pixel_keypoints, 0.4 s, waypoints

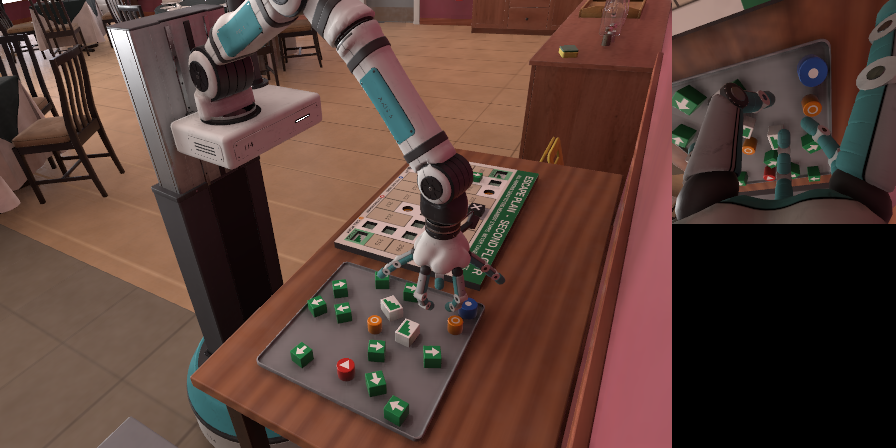R 197 135 898, 9 83 56, -17 56 -81, 45, tips 0 -31 146, 112 -36 129, 18 25 146, -17 24 146, -112 -36 129. Base. Camera 689, -9 -83 -55

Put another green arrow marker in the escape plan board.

R598586405595643417597688405t500500500i500500500m500500500r500500500l500500500 B500500500
